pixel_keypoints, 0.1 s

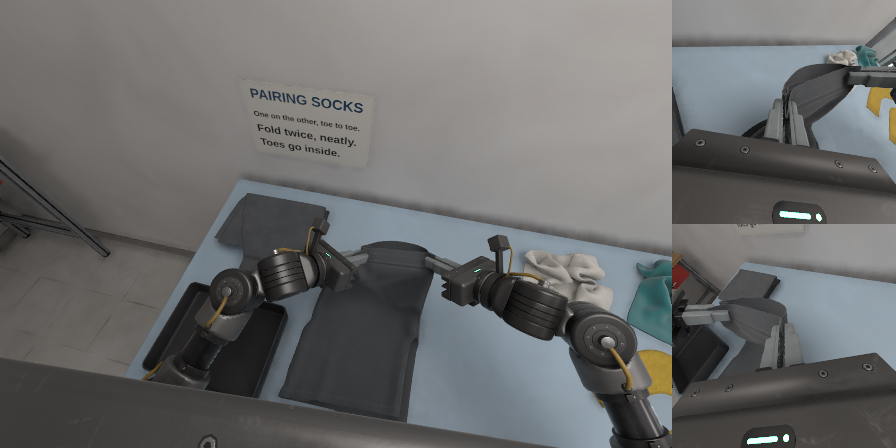R 206 80 655, -50 -25 83, 86 -28 43, 5. L 53 72 680, 70 -9 71, 65 48 -59, 6. Base. Head 8 54. Camera 1598, 0 -59 -81

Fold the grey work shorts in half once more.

R645590500593557503598553498 L483562501526551505520544499 B500500500 E499500
